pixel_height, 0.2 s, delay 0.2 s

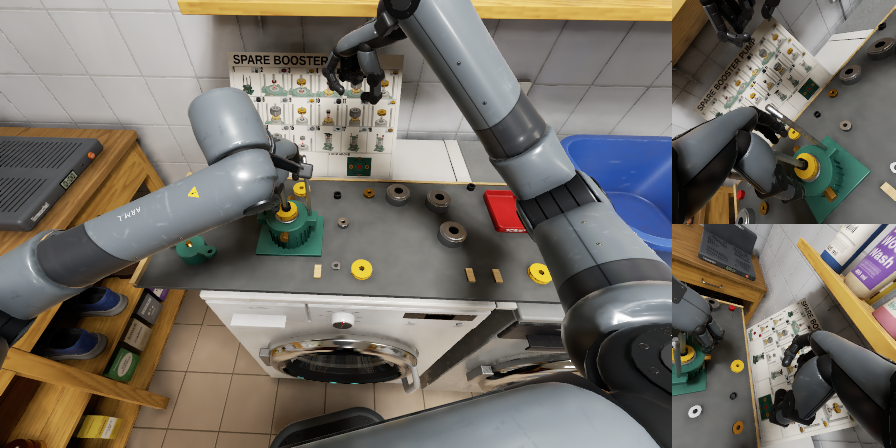R 33 271 515, 0 100 -1, -74 1 67, 20, tips 17 21 108, 26 71 109, 6 44 74, -13 40 66. L -99 382 389, -9 100 2, -22 0 -98, 72, tips 17 -2 124, 28 -90 125, 6 -91 125, -13 -40 66. Base. Head -12 52. Camera 547, 0 78 62, 100 0 0

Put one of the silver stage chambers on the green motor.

R353096276500500500499t500500500i500500500m500500500r500500499 L259158228499502499499t500500500i500500500m500500500r500500499 B500500500
